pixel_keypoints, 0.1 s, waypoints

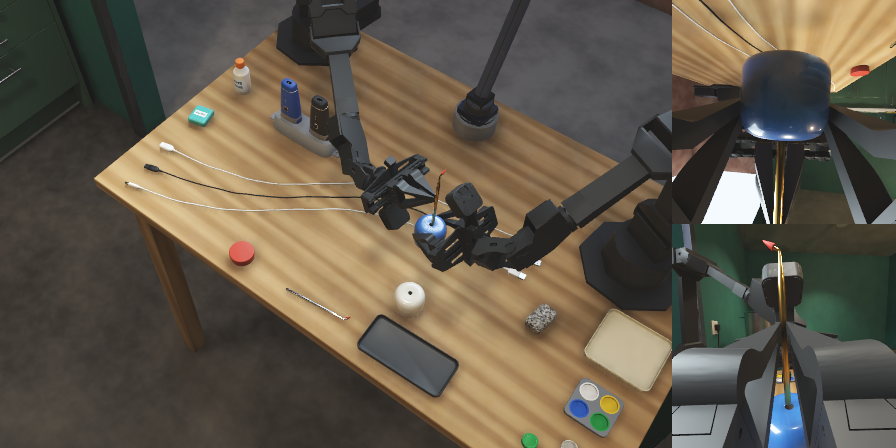R 167 -45 1282, 63 33 -70, -73 55 -41, 4. L 169 6 1345, -60 -22 77, -73 55 -41, 58. Camera 1257, 0 -57 -82

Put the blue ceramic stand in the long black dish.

R547439508597465508590473509 L639526500578519502602488499
